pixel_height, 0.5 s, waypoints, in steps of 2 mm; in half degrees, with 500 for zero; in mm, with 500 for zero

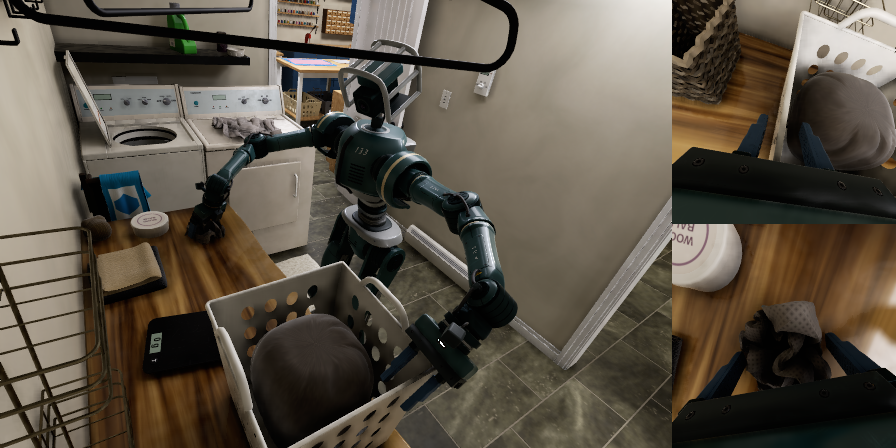R -398 766 1083, -32 94 11, 47 6 88, 110. L 166 534 346, -63 70 -32, -52 -8 85, 44. Camera 1717, 6 54 84, 99 -11 0

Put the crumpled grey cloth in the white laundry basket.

R203227475500500500456 L398388592500500500456
